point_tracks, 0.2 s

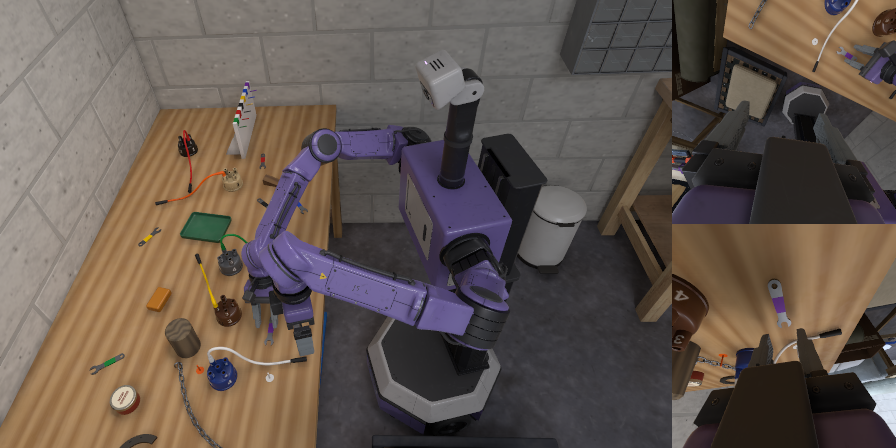R -190 269 1294, 3 92 38, 100 0 -7, 36. L -67 199 917, 6 67 74, -21 -71 67, 94. Base. Camera 1186, -6 -67 -74
0: (262.0, 282.7, 1.248)
1: (255.7, 320.7, 1.296)
2: (275.9, 321.0, 1.291)
10: (293.4, 289.8, 0.828)
11: (296.3, 300.8, 0.955)
12: (305.7, 351.0, 0.879)
base: (0.000, 0.000, 0.000)

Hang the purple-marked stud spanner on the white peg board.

0: (263.6, 287.7, 1.266)
1: (257.4, 325.0, 1.314)
2: (277.3, 325.3, 1.310)
10: (293.2, 289.8, 0.828)
11: (296.2, 300.8, 0.955)
12: (305.5, 351.1, 0.879)
base: (0.000, 0.000, 0.001)
